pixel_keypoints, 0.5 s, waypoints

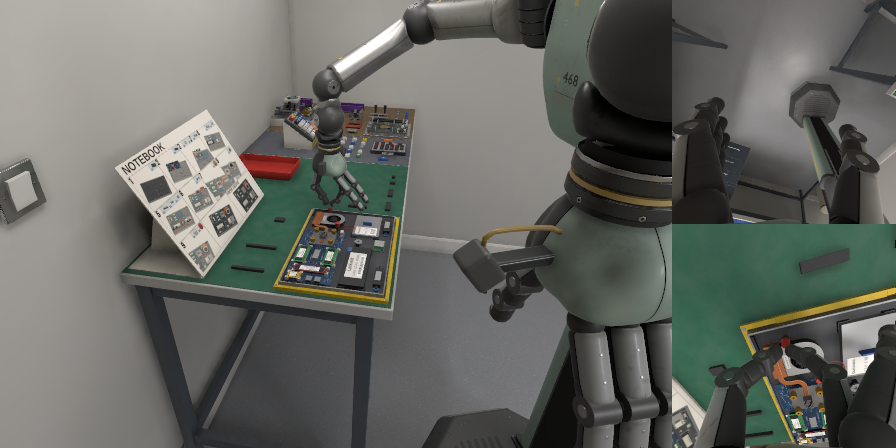R -19 -66 1185, -1 85 52, 93 19 -30, 2, tips 0 -11 145, 23 100 131, 0 9 146, -23 101 131. L 162 112 318, 0 86 52, -16 -51 85, 126, tips 0 76 145, 23 -74 147, 0 -74 147, -23 -74 147. Base. Camera 620, 0 -85 -52

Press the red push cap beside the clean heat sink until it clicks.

R492402498488460499498463497t500499500i500502498m500501500r500503497 L768523497667624499785863499 B500500500
